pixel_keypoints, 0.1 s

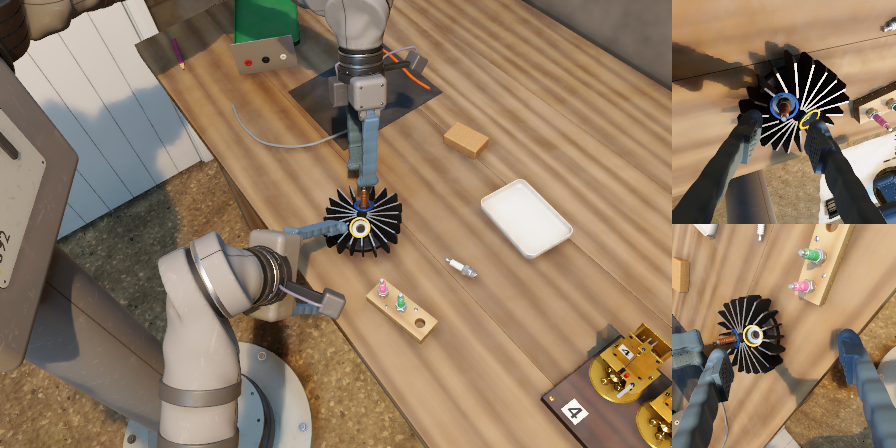R -10 60 741, 46 1 89, -11 99 4, 96. L 42 -89 856, 4 82 57, 26 55 -80, 40. Camera 768, -12 -55 -83

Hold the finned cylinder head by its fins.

R432580558471501555496614534 L524309499531429500520403500
